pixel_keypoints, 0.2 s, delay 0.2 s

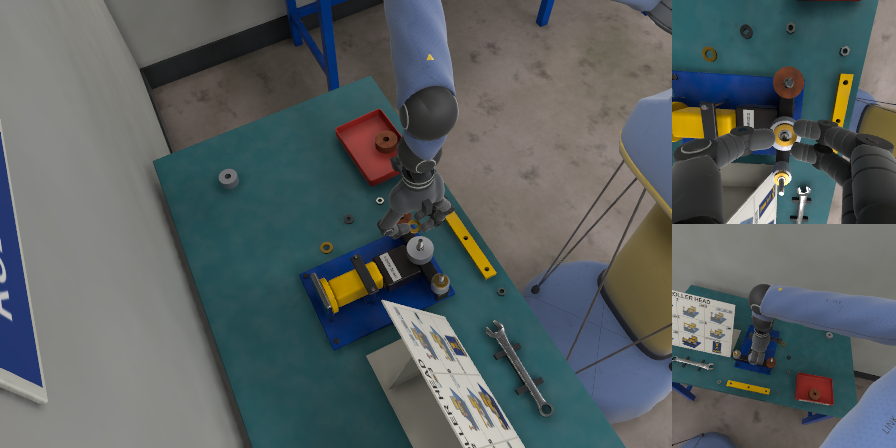R 165 6 1191, 8 50 86, 91 -39 14, 19, tips 0 -22 159, 15 20 160, -15 19 160. Base. Camera 1182, -8 -51 -86

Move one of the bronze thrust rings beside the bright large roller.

R584474491577522493587515491t500503499i500496498m500497499 B500500499
